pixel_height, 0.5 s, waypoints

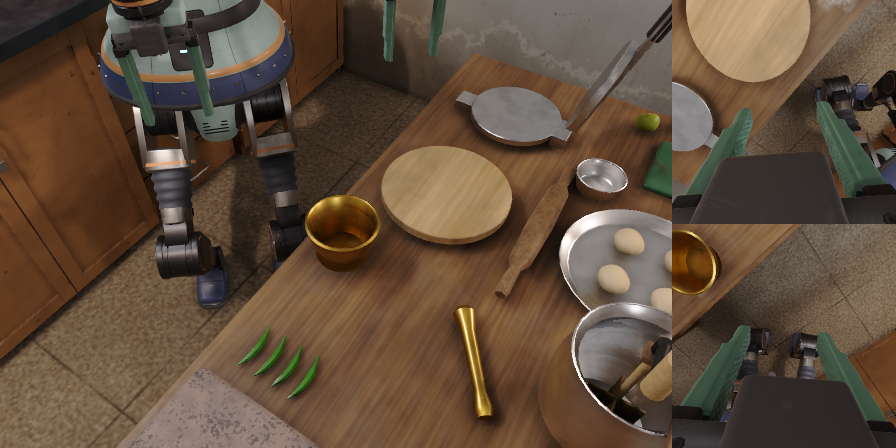R -209 427 560, 4 100 -4, -98 3 -21, 63. L 112 471 765, 1 100 -5, -98 0 -18, 62. Camera 723, -1 76 65, 100 1 0

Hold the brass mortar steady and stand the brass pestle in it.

R277190159462482468473 L442123185442513492489
